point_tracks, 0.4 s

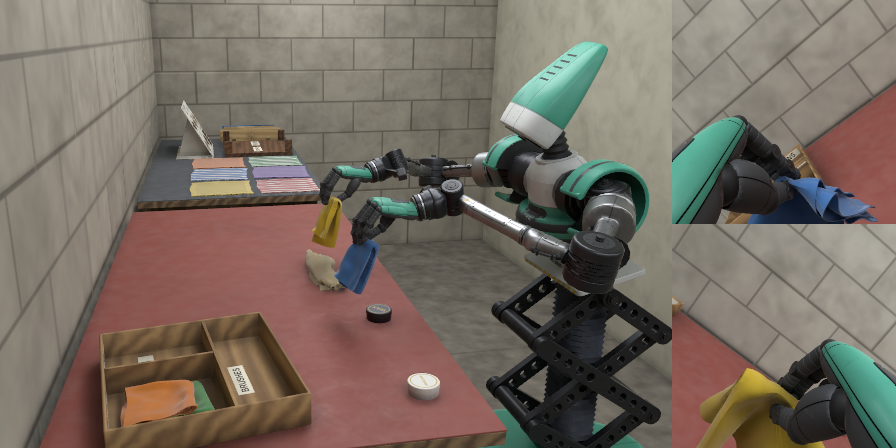R -19 -59 1770, -58 81 3, -75 -52 -41, 0, tips 15 39 123, 20 54 125, 4 54 125, -13 49 122, -27 51 109. L 51 30 1466, -62 77 13, 78 57 26, 0, tips 12 -39 125, 23 -49 125, 4 -52 128, -13 -48 122, -28 -49 109. Base. Camera 641, 0 -96 -28
0: (354.4, 164.0, 1.767)
1: (330.8, 202.8, 1.774)
2: (325.1, 198.7, 1.766)
3: (0.015, 0.039, 0.123)
4: (0.020, 0.054, 0.125)
5: (0.004, 0.054, 0.125)
6: (-0.013, 0.049, 0.122)
7: (-0.027, 0.051, 0.109)
10: (392.7, 194.1, 1.450)
11: (361.8, 239.3, 1.469)
12: (354.9, 234.1, 1.464)
13: (0.012, -0.039, 0.125)
14: (0.023, -0.049, 0.125)
15: (0.004, -0.052, 0.128)
16: (-0.013, -0.048, 0.122)
17: (-0.028, -0.049, 0.109)
base: (0.000, 0.000, 0.000)

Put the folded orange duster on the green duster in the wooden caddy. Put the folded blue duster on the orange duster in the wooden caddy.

0: (354.0, 164.3, 1.766)
1: (330.5, 203.1, 1.773)
2: (324.8, 199.1, 1.765)
3: (0.017, 0.060, 0.115)
4: (0.020, 0.043, 0.121)
5: (0.004, 0.047, 0.122)
10: (392.2, 194.5, 1.450)
11: (361.4, 239.7, 1.468)
12: (354.5, 234.5, 1.463)
13: (0.018, -0.065, 0.114)
14: (0.020, -0.036, 0.119)
15: (0.005, -0.040, 0.122)
16: (-0.013, -0.047, 0.122)
base: (0.060, 0.029, 0.051)
